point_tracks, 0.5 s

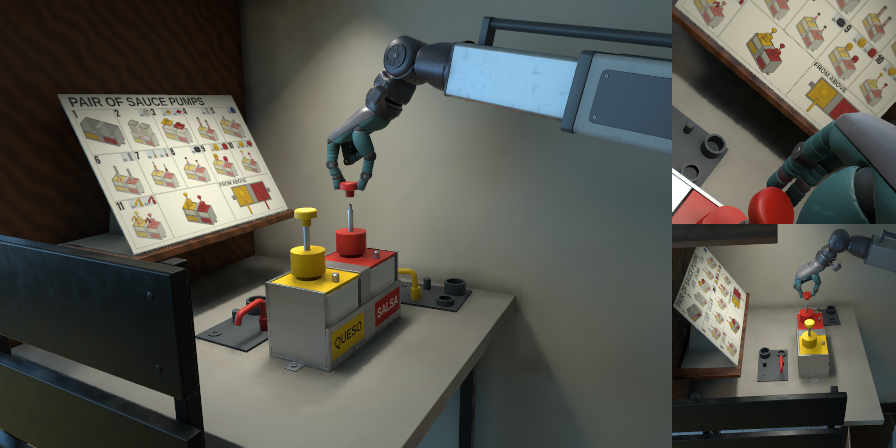R 24 -75 928, 3 97 22, -85 -9 52, 27, tips 15 24 122, 24 67 123, 6 66 123, -8 28 65, -16 31 57. Base. Camera 388, -3 -98 -22
0: (346.9, 112.4, 0.902)
1: (360.3, 181.6, 0.916)
2: (337.4, 180.3, 0.941)
3: (0.015, 0.024, 0.122)
4: (0.024, 0.067, 0.123)
5: (0.006, 0.066, 0.123)
6: (-0.008, 0.028, 0.065)
7: (-0.016, 0.031, 0.057)
base: (0.000, 0.000, 0.000)

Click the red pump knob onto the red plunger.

0: (346.9, 115.6, 0.904)
1: (356.5, 184.5, 0.922)
2: (340.9, 183.5, 0.939)
3: (0.017, 0.040, 0.118)
4: (0.023, 0.060, 0.121)
5: (0.006, 0.058, 0.120)
6: (-0.008, 0.028, 0.064)
7: (-0.016, 0.030, 0.058)
